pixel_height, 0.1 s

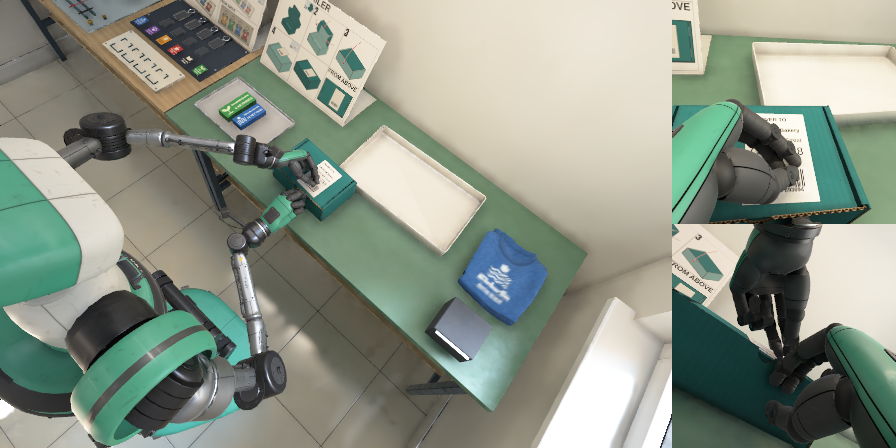R -12 925 520, 58 59 56, 44 -81 40, 13, tips 15 32 124, 23 61 125, 6 60 125, -10 41 66, -21 39 59. L 30 883 562, 56 72 -40, -57 0 -82, 0, tips 16 -44 124, 24 -54 125, 6 -50 124, -10 -41 61, -22 -40 55. Base. Camera 974, 10 89 44, 99 -11 0

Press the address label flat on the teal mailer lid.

R297200049499500500501t500499500i500500500m501504502r500500500l500500500 L308184086499500501501t500496499i500501500m500501500r500500501l500500500 B500500500
